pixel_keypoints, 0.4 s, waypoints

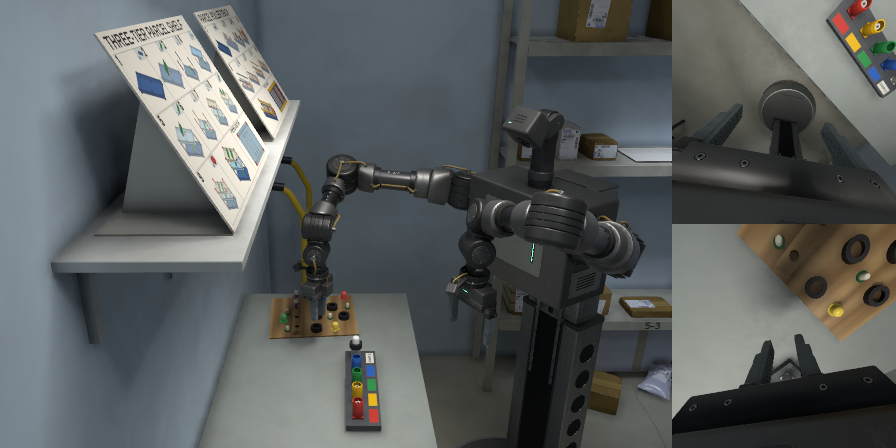R -55 276 1840, 1 93 37, 50 -33 80, 30. L 322 249 1447, 1 93 37, -50 -32 80, 110. Base. Camera 1060, -1 -93 -37

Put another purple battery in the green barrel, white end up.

R464555576461609575469600574 B500500500
